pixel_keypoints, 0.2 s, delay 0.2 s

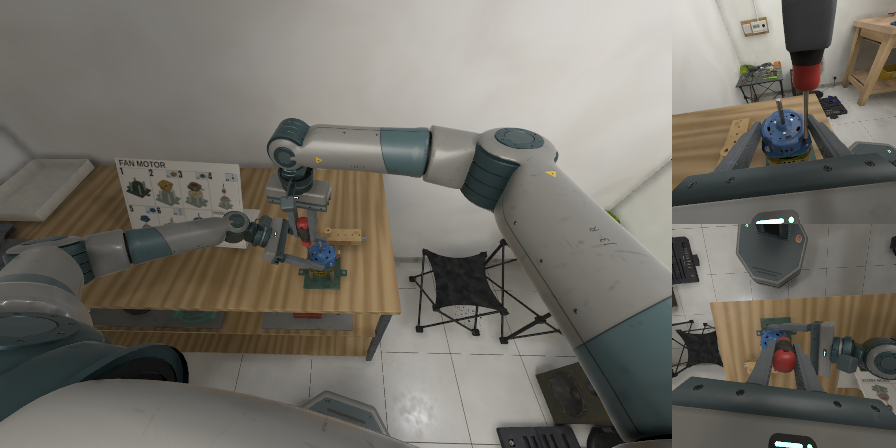R -78 23 661, 0 63 78, -98 -17 14, 31. L -45 89 792, 88 31 35, -2 78 -63, 83. Base. Head 16 51. Camera 1643, 0 -63 -78

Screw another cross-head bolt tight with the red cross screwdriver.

R463464509470517504467510510 L447525500483562504485524496 E501500
